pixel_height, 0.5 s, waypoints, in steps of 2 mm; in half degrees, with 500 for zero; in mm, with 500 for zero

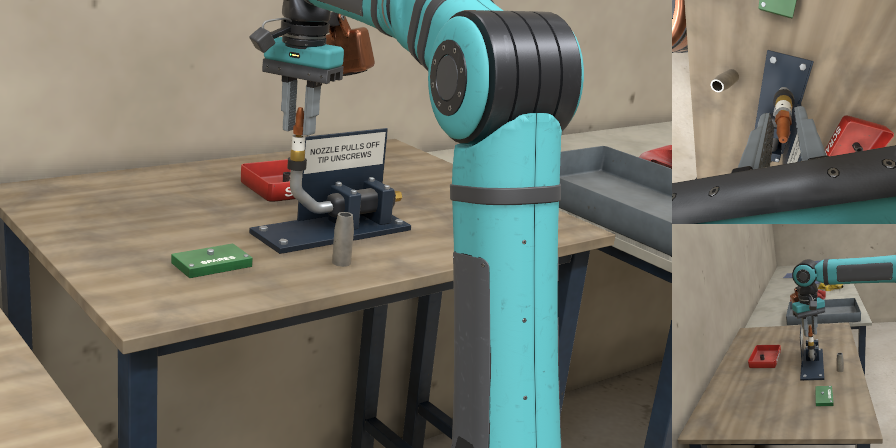R -28 368 1399, 0 100 -1, -86 1 50, 25. Camera 1392, 3 35 94, 100 -7 0

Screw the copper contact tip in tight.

R298123512500357501500
